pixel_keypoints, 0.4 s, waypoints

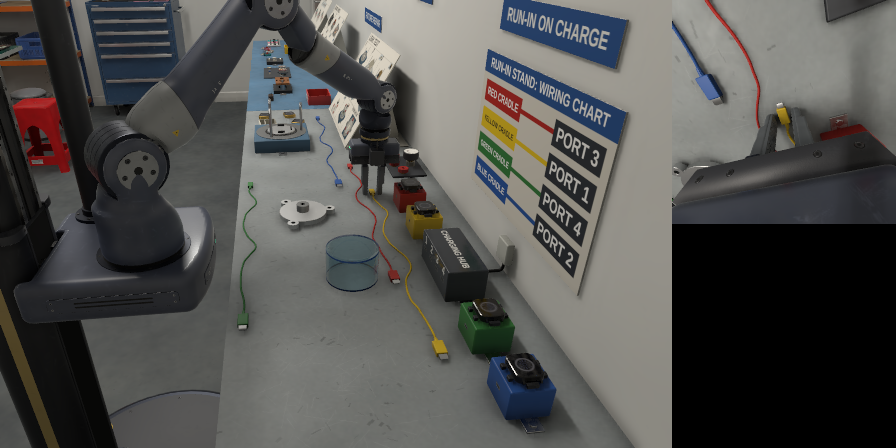R 87 -84 1244, -1 88 47, 99 -4 10, 24. Base. Camera 1379, 0 -88 -47

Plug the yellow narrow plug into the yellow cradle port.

R537375500531447501539446499 B500500500
